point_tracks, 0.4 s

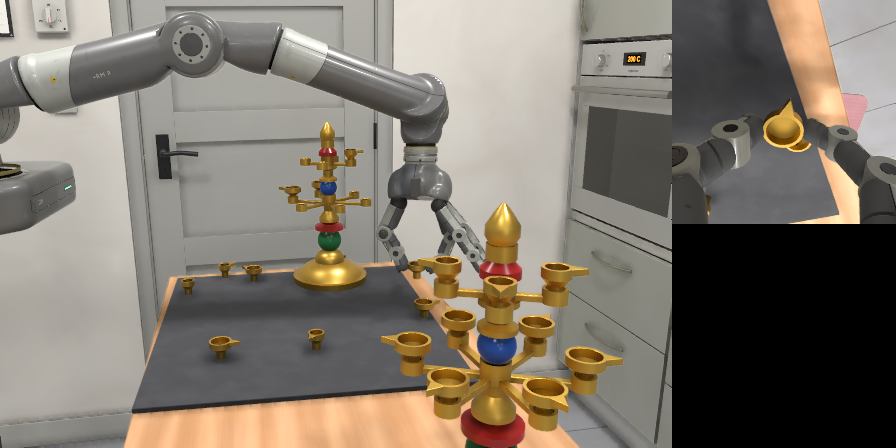R 147 66 1126, -1 99 13, 97 4 -25, 29, tips 0 -28 176, 30 114 165, 0 24 178, -30 113 167. Base. Camera 438, -2 -97 -25
0: (418.4, 193.1, 1.110)
1: (403.1, 258.8, 1.132)
2: (430.1, 260.4, 1.120)
3: (0.000, -0.028, 0.176)
4: (0.030, 0.114, 0.165)
5: (0.000, 0.024, 0.178)
6: (-0.030, 0.113, 0.167)
base: (0.000, 0.000, 0.000)

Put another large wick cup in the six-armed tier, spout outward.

0: (415.3, 139.3, 1.108)
1: (403.7, 206.2, 1.129)
2: (422.3, 207.1, 1.119)
3: (0.000, -0.020, 0.174)
4: (0.030, 0.102, 0.174)
5: (0.000, 0.013, 0.174)
6: (-0.030, 0.103, 0.172)
